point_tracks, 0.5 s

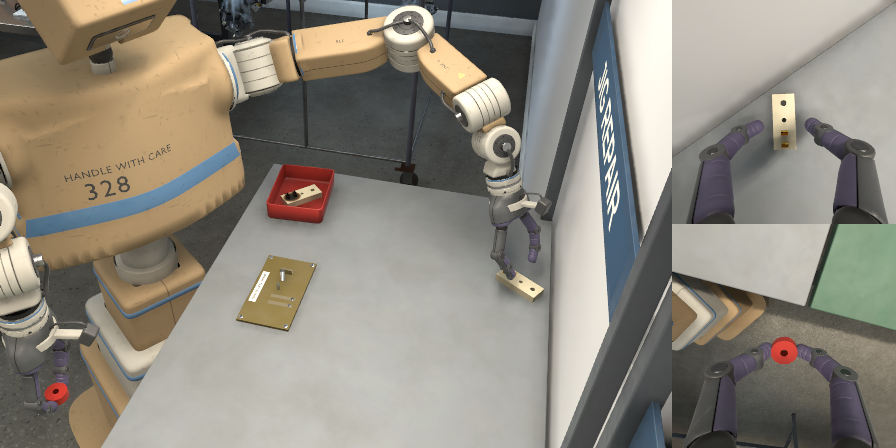R -391 235 917, -1 77 64, -6 64 -77, 23, tips 0 -20 145, 0 20 146. L 340 72 1204, 28 90 34, -75 42 -51, 48, tips 0 33 146, 0 -32 146. Base. Camera 1699, 0 -77 -64
0: (30.5, 334.2, 0.840)
1: (60.8, 378.5, 0.933)
2: (49.0, 404.0, 0.900)
3: (0.000, -0.020, 0.145)
4: (0.000, 0.020, 0.146)
10: (507.7, 202.6, 1.163)
11: (509.0, 270.7, 1.186)
12: (531.1, 253.9, 1.221)
13: (0.000, 0.033, 0.146)
14: (0.000, -0.032, 0.146)
base: (0.000, 0.000, 0.000)

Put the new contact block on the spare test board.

0: (30.5, 334.2, 0.840)
1: (58.9, 382.9, 0.927)
2: (51.1, 399.5, 0.906)
3: (0.000, -0.002, 0.138)
4: (0.000, -0.008, 0.133)
10: (506.1, 216.7, 1.183)
11: (508.7, 282.4, 1.208)
12: (528.0, 267.5, 1.238)
13: (0.000, 0.028, 0.145)
14: (0.000, -0.025, 0.145)
